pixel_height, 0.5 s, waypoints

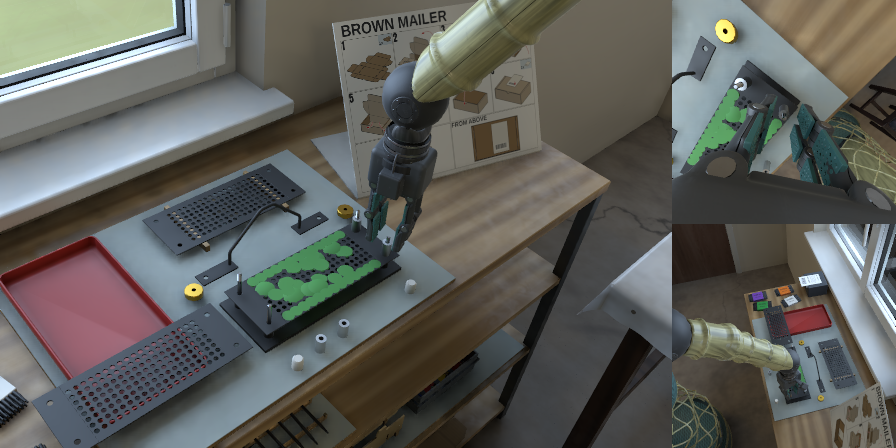R 148 707 797, 0 100 0, 89 0 -45, 30. Base. Camera 798, 6 66 75, 100 -9 0

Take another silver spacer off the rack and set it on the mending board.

R386240064
